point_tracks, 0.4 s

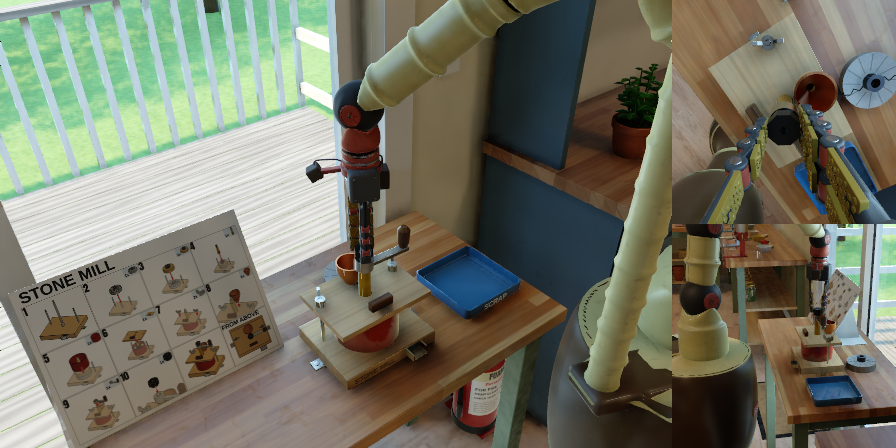R 51 42 1093, 5 83 56, -11 -55 83, 32. Camera 892, -5 -82 -56
0: (360.7, 190.1, 1.026)
1: (364.7, 254.0, 1.071)
2: (360.5, 237.6, 1.114)

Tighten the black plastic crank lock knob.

0: (361.7, 190.5, 1.026)
1: (360.2, 256.7, 1.067)
2: (365.6, 235.6, 1.120)
